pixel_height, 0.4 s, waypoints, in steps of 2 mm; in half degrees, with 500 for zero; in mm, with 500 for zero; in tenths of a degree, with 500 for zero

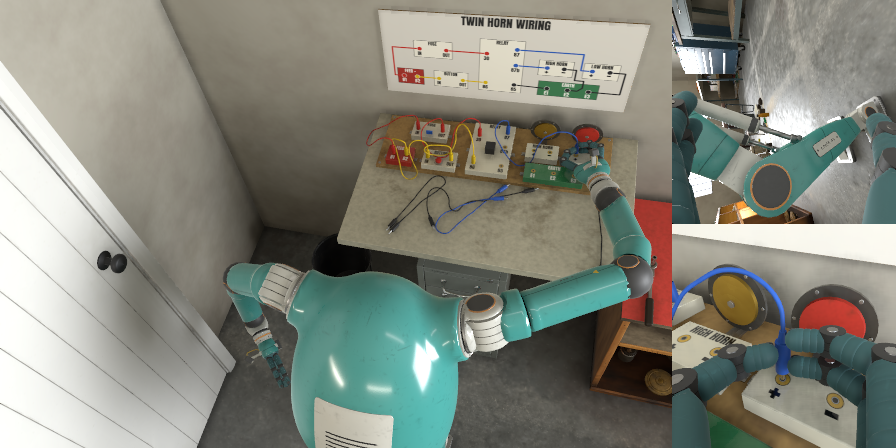R 456 1415 1163, -12 20 97, 98 -10 14, 5, tips 0 -13 130, 12 9 130, -12 10 132. L -478 1885 702, 40 38 -83, -21 93 32, 126, tips 0 75 145, 12 -74 147, -12 -74 147. Base. Camera 2340, -13 82 56, 99 16 0

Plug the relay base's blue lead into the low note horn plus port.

R576148459499500503495t500515489i500489495m500486491 L284381227 B500500500
